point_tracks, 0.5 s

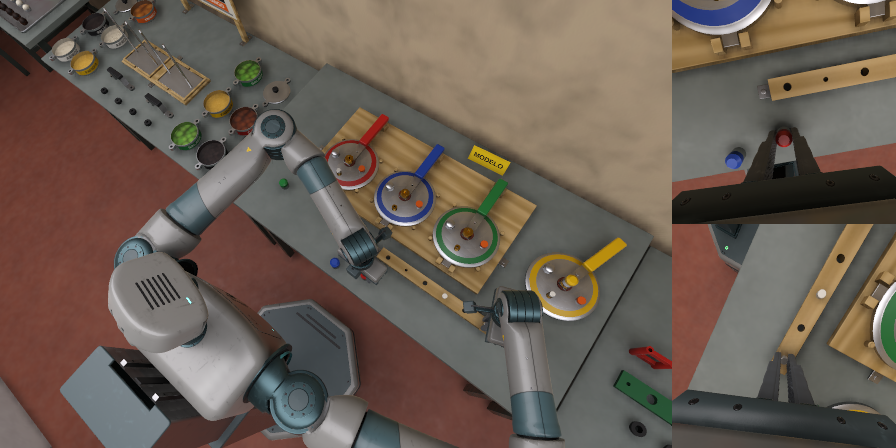R 401 266 1012, 12 37 92, 31 -89 32, 12. L 86 148 1112, 13 37 92, 75 57 -33, 28. Base. Camera 1961, -12 -37 -92
0: (498.9, 316.9, 0.901)
1: (485.2, 329.3, 1.007)
2: (487.4, 317.5, 1.017)
10: (361.7, 262.4, 1.001)
11: (370.7, 278.7, 1.104)
12: (358.1, 268.6, 1.120)
base: (0.000, 0.000, 0.000)

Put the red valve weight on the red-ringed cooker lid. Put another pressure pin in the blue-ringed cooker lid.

0: (492.1, 289.1, 0.836)
1: (479.0, 303.2, 0.944)
2: (480.4, 295.5, 0.950)
10: (356.3, 228.9, 0.934)
11: (365.1, 248.4, 1.039)
12: (354.5, 240.3, 1.051)
